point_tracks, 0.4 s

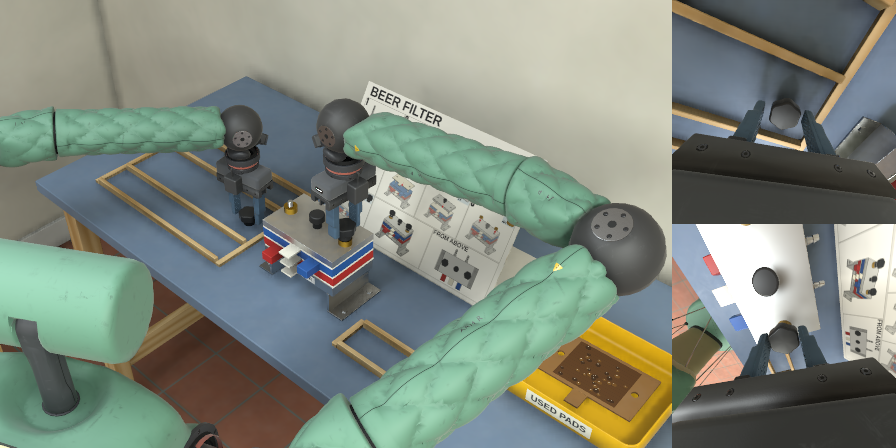R 15 1 1540, 1 77 64, 74 -43 51, 40. L -183 -24 1808, 1 78 63, 82 36 -45, 52. Camera 1145, -1 -78 -63
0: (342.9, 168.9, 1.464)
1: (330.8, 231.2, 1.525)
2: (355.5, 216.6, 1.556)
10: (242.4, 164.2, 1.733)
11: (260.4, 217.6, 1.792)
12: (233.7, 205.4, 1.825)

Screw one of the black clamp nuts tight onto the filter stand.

0: (343.7, 168.9, 1.465)
1: (331.0, 223.0, 1.543)
2: (357.6, 225.4, 1.537)
10: (242.5, 164.3, 1.733)
11: (260.5, 217.7, 1.792)
12: (233.7, 205.5, 1.825)
